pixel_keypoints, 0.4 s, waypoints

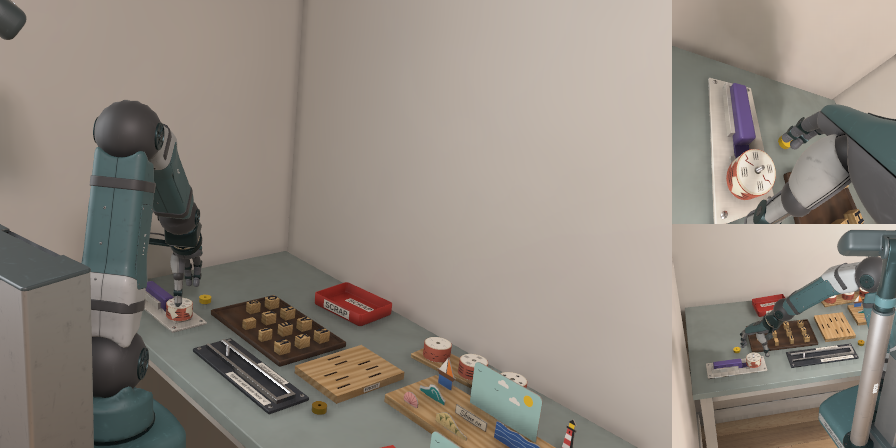R -321 140 1712, -8 94 32, 9 -32 94, 90, tips 15 -5 124, 21 99 126, 5 100 125. Camera 1589, 8 -94 -33

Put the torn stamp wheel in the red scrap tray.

R345532505338624508349596501t500506500i500494500m500492500
